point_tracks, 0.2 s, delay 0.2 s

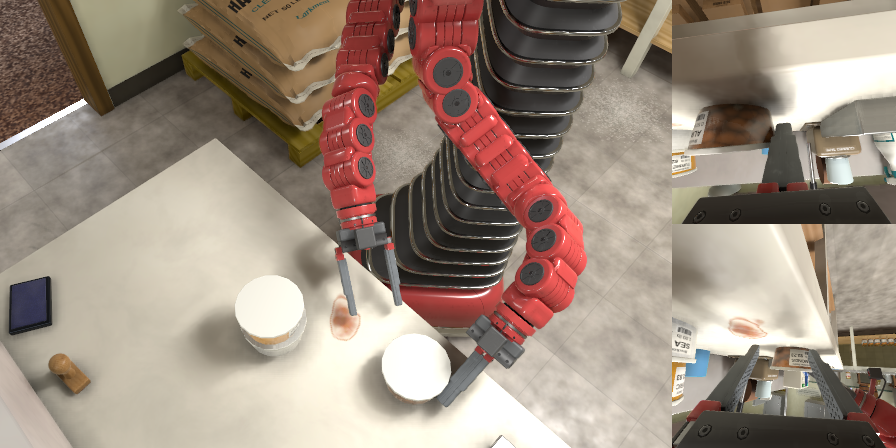R 68 139 1008, 20 98 -1, 97 -19 14, 70. L 175 274 913, -63 77 9, 68 60 -42, 0. Camera 936, 1 -57 -82
0: (360.5, 235.1, 1.009)
1: (349.1, 308.0, 1.001)
2: (398.6, 297.0, 1.014)
10: (495.5, 339.2, 0.902)
11: (450.4, 400.9, 0.909)
12: (440.8, 391.6, 0.917)

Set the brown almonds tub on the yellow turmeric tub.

0: (360.3, 235.1, 1.009)
1: (348.9, 308.0, 1.002)
2: (398.4, 297.0, 1.014)
10: (472.1, 323.7, 0.917)
11: (419.8, 376.9, 0.930)
12: (412.2, 366.8, 0.940)
